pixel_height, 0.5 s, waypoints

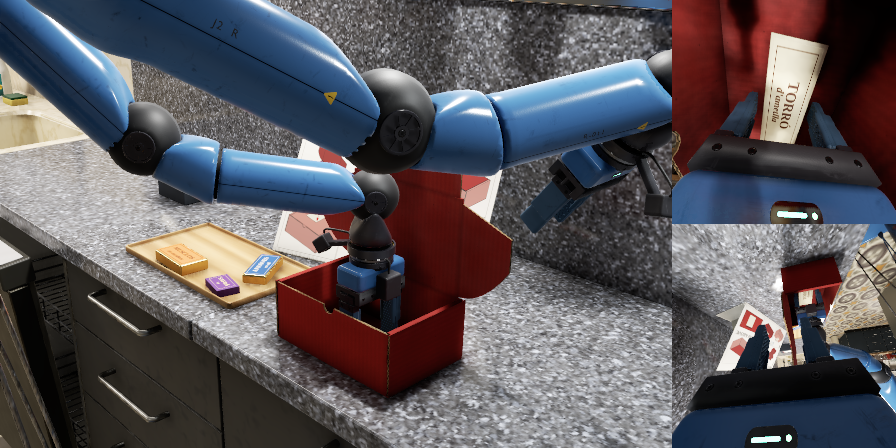R 261 317 906, -40 79 47, -75 1 -66, 45. L 49 556 1031, 0 100 0, 74 0 68, 70. Base. Camera 576, 0 34 94, 100 0 0

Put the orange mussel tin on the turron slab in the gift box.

R546212259 L363274118500501500500 B500500500
